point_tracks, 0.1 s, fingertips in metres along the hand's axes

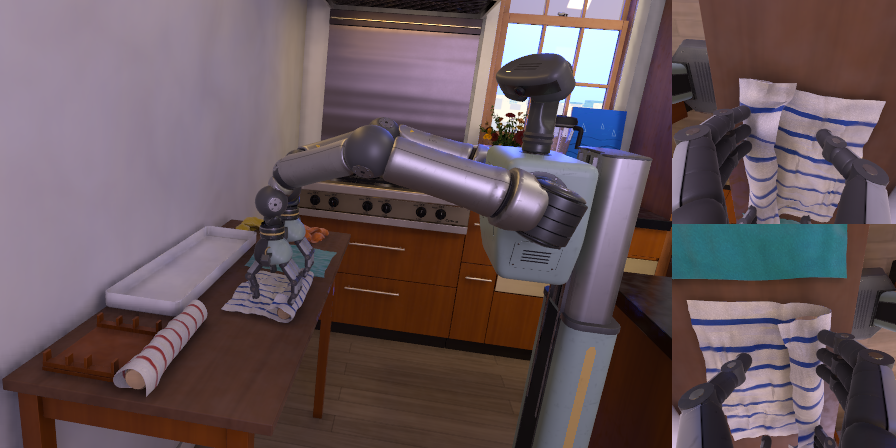R -131 125 1364, 0 97 25, 99 3 -13, 75, tips 0 -47 145, 23 46 147, 0 46 147, -23 46 147. L -153 173 1194, 0 97 26, -99 -4 14, 75, tips 0 47 145, 23 -46 147, 0 -46 146, -23 -46 147. Base. Camera 545, 8 -96 -27
0: (287.6, 226.2, 1.333)
1: (272.4, 266.4, 1.370)
2: (305.2, 267.9, 1.358)
3 thumb: (0.000, -0.047, 0.145)
4 index: (0.023, 0.046, 0.147)
5 middle: (0.000, 0.046, 0.147)
6 ring: (-0.023, 0.046, 0.147)
10: (271.9, 246.6, 1.163)
11: (254.9, 291.6, 1.201)
12: (292.2, 293.9, 1.187)
13 thumb: (0.000, 0.047, 0.145)
14 index: (0.023, -0.046, 0.147)
15 middle: (0.000, -0.046, 0.146)
16 ring: (-0.023, -0.046, 0.147)
base: (0.000, 0.000, 0.000)

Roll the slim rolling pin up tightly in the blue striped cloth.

0: (287.2, 226.1, 1.333)
1: (270.1, 265.5, 1.371)
2: (303.4, 268.3, 1.359)
3 thumb: (0.000, -0.047, 0.144)
4 index: (0.023, 0.046, 0.146)
10: (271.9, 246.0, 1.162)
11: (252.6, 290.1, 1.200)
12: (290.3, 294.1, 1.188)
13 thumb: (0.000, 0.048, 0.145)
15 middle: (0.000, -0.046, 0.147)
16 ring: (-0.023, -0.046, 0.146)
